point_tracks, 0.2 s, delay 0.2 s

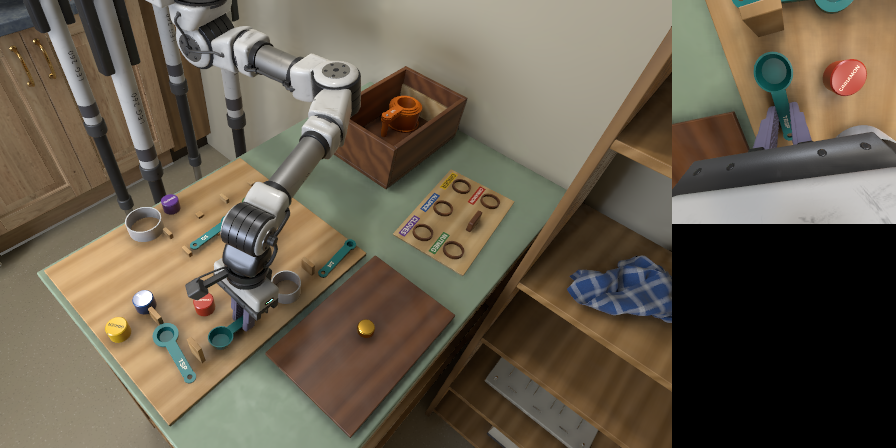R -166 170 823, -17 72 67, -74 -54 40, 17. Base. Camera 770, 7 -65 -76
0: (245.2, 274.1, 0.743)
1: (249.5, 324.1, 0.816)
2: (235.9, 311.1, 0.831)
base: (0.000, 0.000, 0.000)

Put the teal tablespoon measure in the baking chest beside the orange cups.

0: (243.6, 256.1, 0.707)
1: (247.7, 309.6, 0.780)
2: (234.6, 297.3, 0.794)
